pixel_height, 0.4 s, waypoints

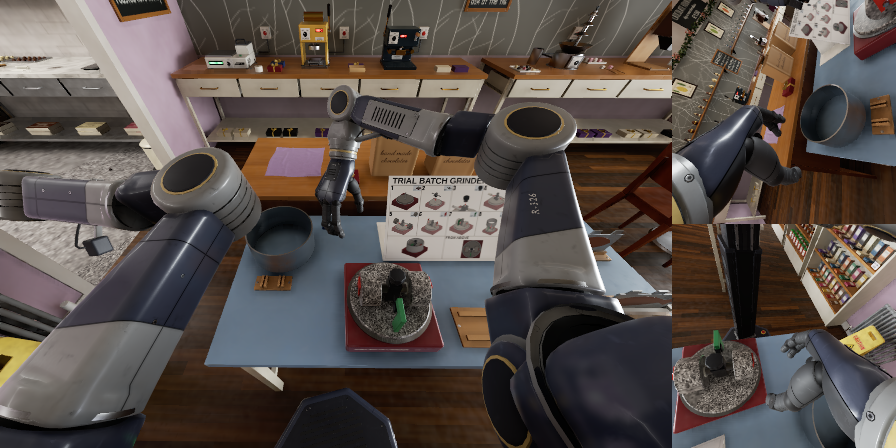R 32 377 365, 30 95 -10, -60 11 -79, 70, tips 15 5 124, 23 91 125, 6 89 125, -10 40 67, -21 39 60. L -358 383 389, -6 91 41, -81 20 -55, 70, tips 15 -8 124, 24 -104 125, 6 -83 125, -10 -40 66, -21 -39 60. Base. Camera 686, 0 73 68, 100 0 0

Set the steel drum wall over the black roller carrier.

R333205300510515527488t500507500i500493500m500496500r500500499l500500499 L212200290515527501489t500491500i500500500m500508500r501500500l500500500 B500500500
